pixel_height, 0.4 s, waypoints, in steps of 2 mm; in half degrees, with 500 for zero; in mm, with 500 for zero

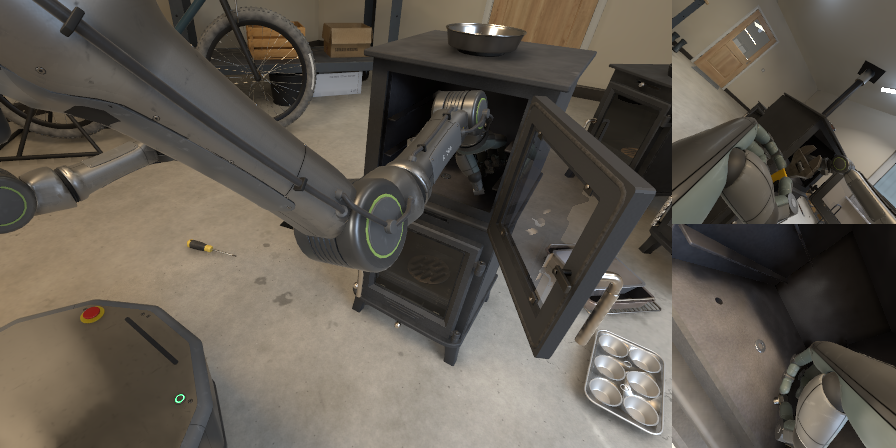R 331 406 696, 40 91 -10, 39 -7 92, 2, tips 15 40 129, 26 66 129, 7 52 82, -12 49 74, -26 49 66. L -149 323 759, 81 0 -59, -58 18 -80, 4, tips 21 -38 129, 22 -67 130, 8 -53 74, -12 -52 66, -26 -50 60. Camera 921, 2 59 81, 100 -3 0

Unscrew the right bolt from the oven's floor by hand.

R479189257500501500498t495503499i506499502m500500499r500500499l501500499 L263135299499500501496t503476487i506524482m500501501r500500501l501501501
